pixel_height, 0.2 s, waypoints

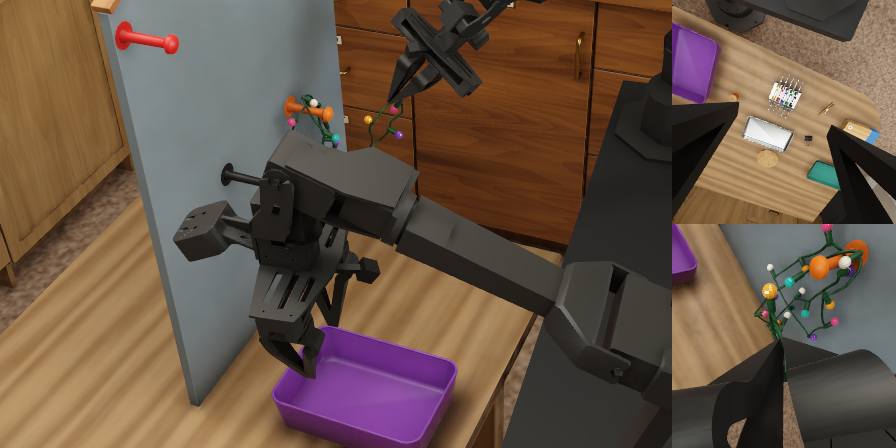R 16 861 1376, -66 75 -1, -62 -53 58, 1. L -76 723 742, 2 100 2, -31 3 -95, 66. Camera 1177, -5 62 78, 100 8 0

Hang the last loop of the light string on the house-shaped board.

R394082349496501505499 L316341455
